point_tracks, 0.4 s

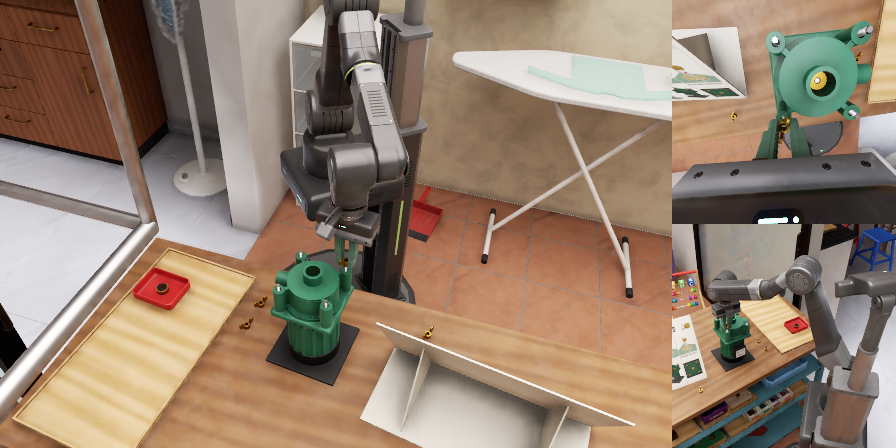R 20 68 1090, -2 74 67, -92 -28 28, 14. Base. Camera 1037, 2 -74 -67
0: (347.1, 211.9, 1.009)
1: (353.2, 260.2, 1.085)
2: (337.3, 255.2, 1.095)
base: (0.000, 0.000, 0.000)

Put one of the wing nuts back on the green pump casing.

0: (347.2, 217.0, 1.017)
1: (350.0, 263.6, 1.095)
2: (340.7, 260.7, 1.101)
